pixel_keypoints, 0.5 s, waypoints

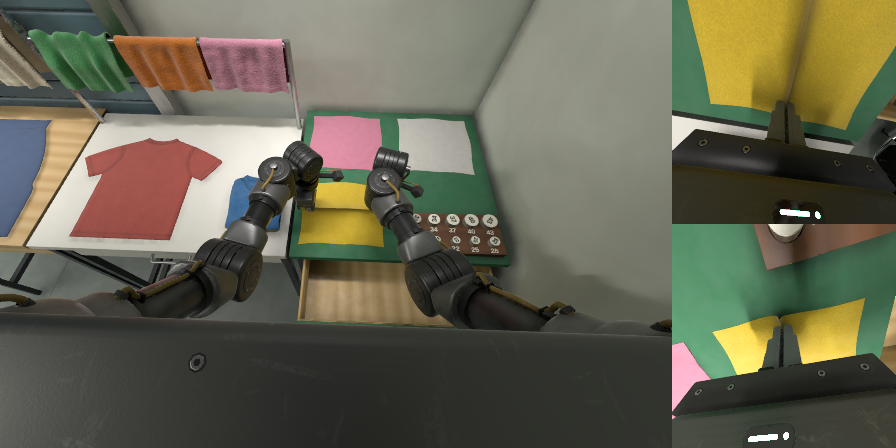R 129 -43 858, 0 47 88, -6 88 -46, 2. L -78 -52 863, 0 47 88, -6 88 -47, 2. Base. Camera 1563, 0 -47 -88

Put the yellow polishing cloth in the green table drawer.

R554421349546446378547452386 L465414349470446386471440378 B500500500
